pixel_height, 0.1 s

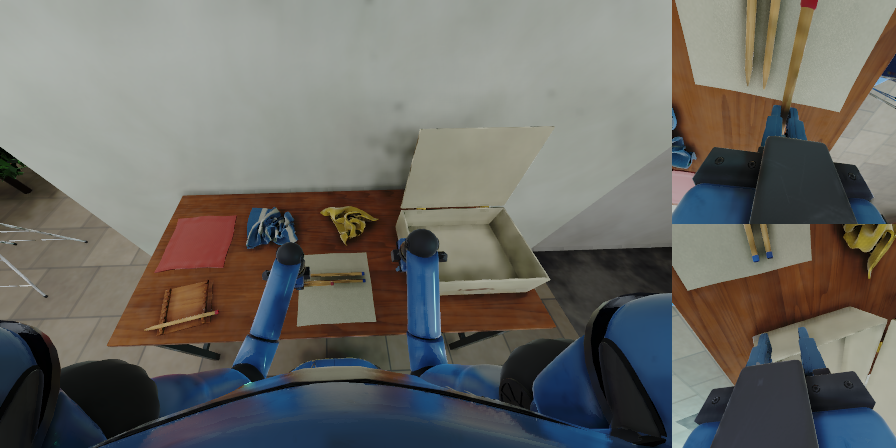R 218 689 352, 2 96 27, -4 -27 96, 40. L -132 789 310, -1 100 0, 7 0 -100, 11. Base. Camera 874, 0 80 60, 100 0 0

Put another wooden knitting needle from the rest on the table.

R399261185 L311282083500502499497 B500500500
